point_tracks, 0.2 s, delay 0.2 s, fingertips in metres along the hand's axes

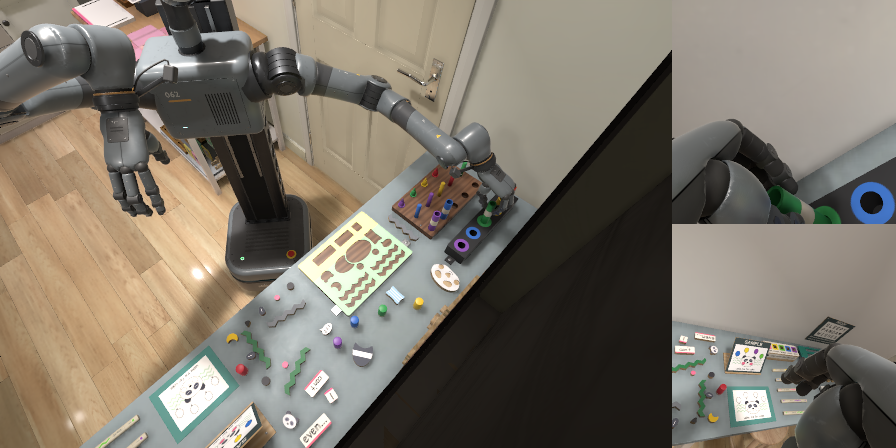R -330 -77 653, 3 53 85, 8 85 -53, 96, tips 17 -13 122, 29 106 123, 6 107 125, -18 107 121. L 448 -51 1017, 12 56 82, -79 -45 43, 15, tips 17 -31 123, 25 -63 125, 6 -63 125, -13 -41 61. Base. Camera 967, -3 -53 -85
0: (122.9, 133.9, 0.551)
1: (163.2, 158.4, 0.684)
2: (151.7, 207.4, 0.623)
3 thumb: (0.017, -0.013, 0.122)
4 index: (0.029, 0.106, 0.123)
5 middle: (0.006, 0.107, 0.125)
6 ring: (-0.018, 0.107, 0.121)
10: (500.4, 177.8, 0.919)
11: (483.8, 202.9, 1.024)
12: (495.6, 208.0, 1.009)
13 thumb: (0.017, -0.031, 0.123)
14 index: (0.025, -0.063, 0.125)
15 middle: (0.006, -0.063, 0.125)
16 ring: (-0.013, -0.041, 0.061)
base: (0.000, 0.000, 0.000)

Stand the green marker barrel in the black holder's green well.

0: (122.6, 133.6, 0.551)
1: (163.0, 158.1, 0.684)
2: (151.5, 207.1, 0.623)
10: (508.7, 182.2, 0.914)
11: (489.1, 205.7, 1.021)
12: (495.6, 209.1, 1.014)
13 thumb: (0.017, -0.035, 0.122)
14 index: (0.025, -0.061, 0.124)
15 middle: (0.006, -0.061, 0.124)
16 ring: (-0.013, -0.041, 0.062)
